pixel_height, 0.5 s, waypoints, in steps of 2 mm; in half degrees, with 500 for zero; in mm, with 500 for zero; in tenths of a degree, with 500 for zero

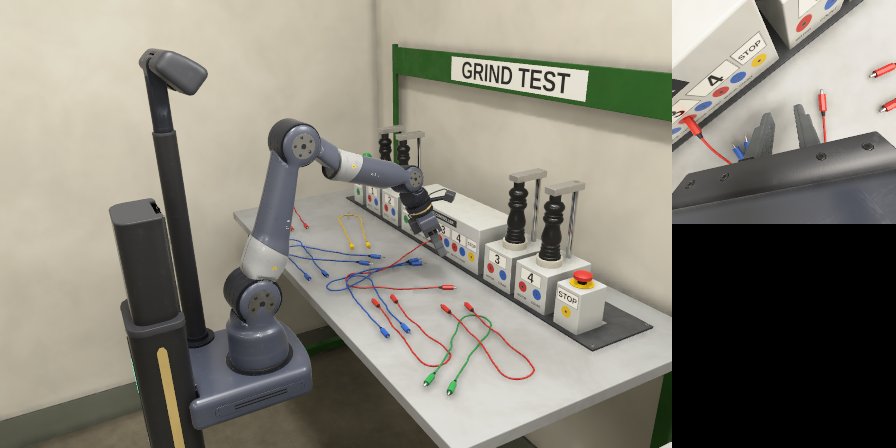R 251 640 1403, 42 91 3, 8 0 -100, 28. Base. Camera 1581, -2 37 93, 100 5 0

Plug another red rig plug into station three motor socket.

R445270452500521499500 B500500500
